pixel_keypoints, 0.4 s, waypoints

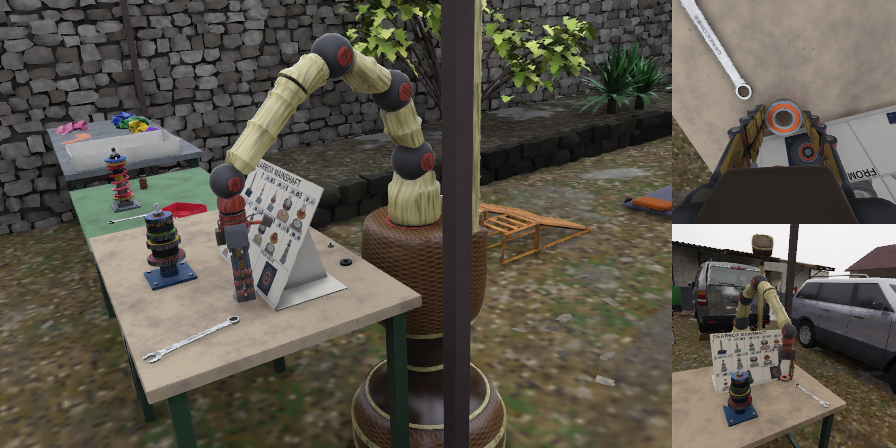R -231 159 1393, 8 93 36, -27 -32 91, 59. Base. Camera 670, -7 -93 -35

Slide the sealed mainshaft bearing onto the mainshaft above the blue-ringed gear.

R388456477397533480394518475 B500500500
